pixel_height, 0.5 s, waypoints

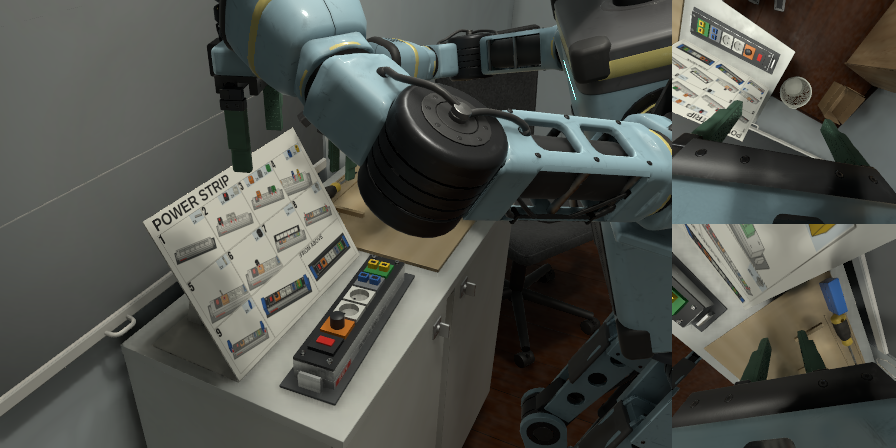R -2 588 1216, -4 100 3, -66 -5 75, 38. L -97 294 694, 0 100 0, -21 0 -98, 110. Base. Camera 753, -1 51 86, 100 2 0

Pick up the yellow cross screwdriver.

R336154119502465501506 L258138459 B500500500
